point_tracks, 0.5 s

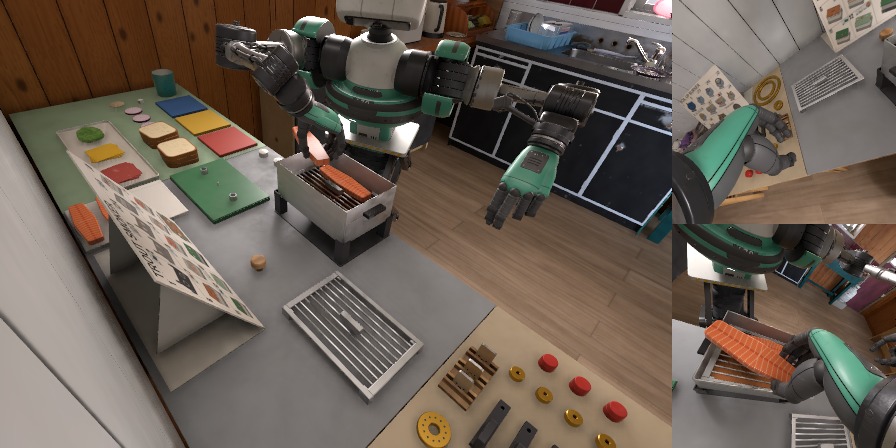R -42 -163 791, -13 68 72, 88 -25 40, 34, tips 15 22 124, 21 72 125, 4 70 125, -13 67 121, -28 70 109. L 311 -16 677, -7 75 66, 61 -49 62, 24, tips 15 -28 125, 23 -67 125, 6 -67 125, -10 -40 66, -21 -40 59. Base. Camera 638, 7 -76 -65
0: (321.7, 99.7, 0.704)
1: (305.3, 151.9, 0.780)
2: (327.1, 147.8, 0.802)
3: (0.015, 0.022, 0.124)
4: (0.021, 0.072, 0.125)
5: (0.004, 0.070, 0.125)
6: (-0.013, 0.067, 0.121)
7: (-0.028, 0.070, 0.109)
10: (524.0, 160.1, 0.598)
11: (501.3, 209.3, 0.691)
12: (493.8, 220.1, 0.664)
13: (0.015, -0.028, 0.125)
14: (0.023, -0.067, 0.125)
15: (0.006, -0.067, 0.125)
16: (-0.010, -0.040, 0.066)
17: (-0.021, -0.040, 0.059)
base: (0.000, 0.000, 0.000)

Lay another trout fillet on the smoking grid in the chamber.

0: (345.7, 138.1, 0.750)
1: (331.3, 184.9, 0.825)
2: (342.9, 178.9, 0.846)
3: (0.015, 0.038, 0.121)
4: (0.021, 0.064, 0.124)
5: (0.004, 0.067, 0.124)
6: (-0.013, 0.064, 0.121)
10: (524.1, 159.9, 0.598)
11: (501.3, 209.1, 0.691)
12: (493.9, 219.9, 0.664)
